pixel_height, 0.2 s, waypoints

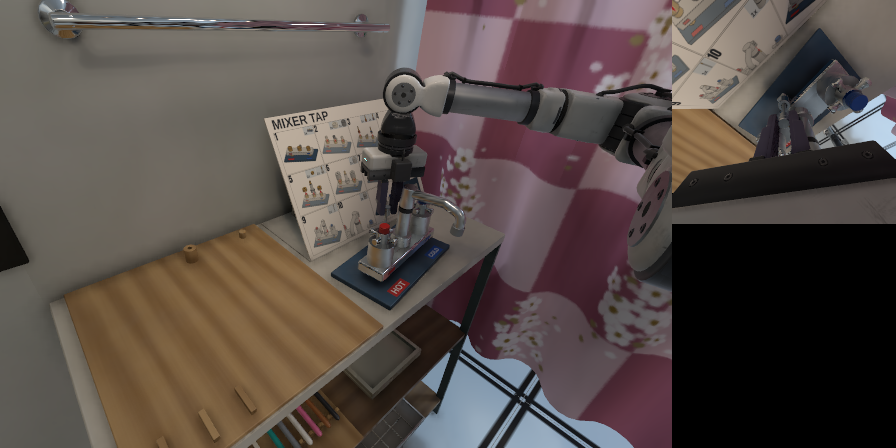R 120 331 602, 1 100 0, 96 -1 27, 15. Base. Camera 451, 3 53 85, 100 -5 0

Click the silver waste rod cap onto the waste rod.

R386207119500500500517 B500500500
